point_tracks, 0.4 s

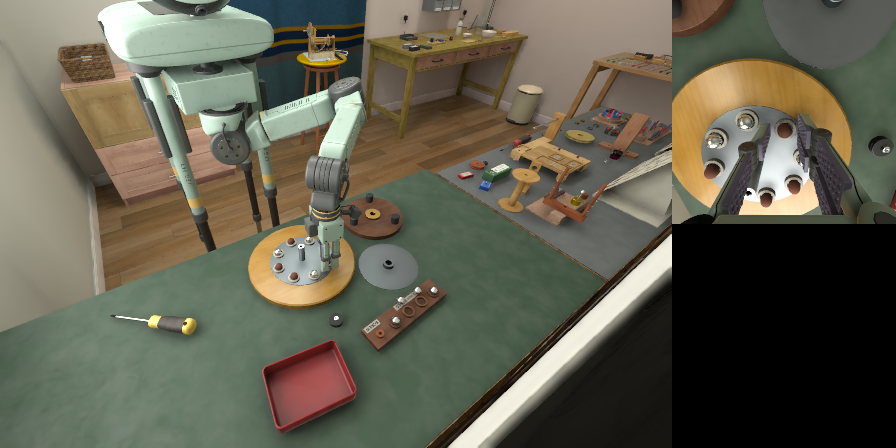R -24 84 767, -2 74 67, 39 62 -68, 34. Base. Camera 619, 2 -74 -67
0: (325.2, 220.8, 0.687)
1: (321.5, 249.0, 0.785)
2: (329.5, 263.9, 0.749)
base: (0.000, 0.000, 0.000)

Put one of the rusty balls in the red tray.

0: (325.3, 220.7, 0.687)
1: (323.3, 252.3, 0.777)
2: (327.6, 260.3, 0.757)
